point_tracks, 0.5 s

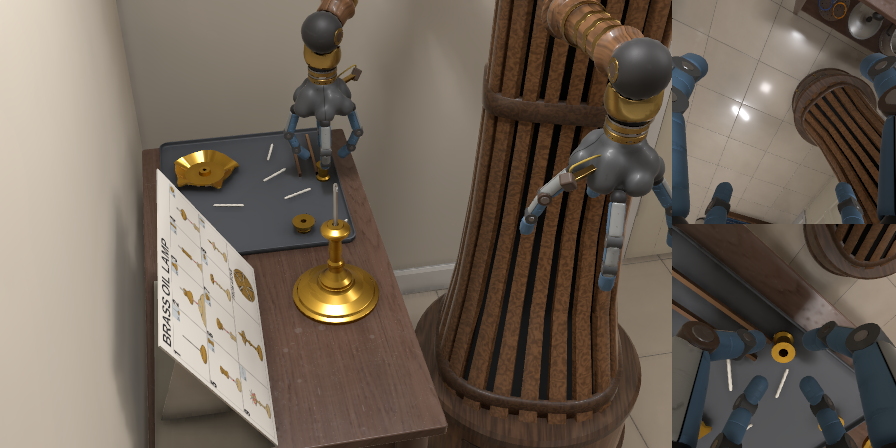R -27 -159 1860, 0 78 63, 8 63 -77, 60, tips 0 -40 179, 40 0 179, 0 40 179, -39 -1 179. L 406 11 1314, 1 77 64, -99 -9 12, 195, tips 0 110 179, 110 0 179, 0 -110 179, -110 0 179. Base. Camera 1134, 0 -77 -63
0: (322.0, 102.5, 1.784)
1: (321.3, 140.0, 1.891)
2: (324.0, 160.7, 1.829)
3: (0.000, -0.040, 0.179)
4: (0.040, 0.000, 0.179)
5: (0.000, 0.040, 0.179)
6: (-0.039, -0.001, 0.179)
10: (615.0, 167.0, 1.238)
11: (528.1, 224.1, 1.327)
12: (671.7, 236.9, 1.301)
13: (0.000, 0.110, 0.179)
14: (0.110, 0.000, 0.179)
15: (0.000, -0.110, 0.179)
16: (-0.110, 0.000, 0.179)
base: (0.000, 0.000, 0.000)

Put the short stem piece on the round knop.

0: (321.7, 108.2, 1.792)
1: (321.0, 145.3, 1.898)
2: (323.5, 165.5, 1.838)
3: (0.000, -0.038, 0.179)
4: (0.037, 0.000, 0.179)
5: (0.000, 0.038, 0.178)
6: (-0.037, 0.000, 0.179)
10: (614.9, 167.4, 1.237)
11: (528.0, 224.5, 1.326)
12: (671.6, 237.4, 1.301)
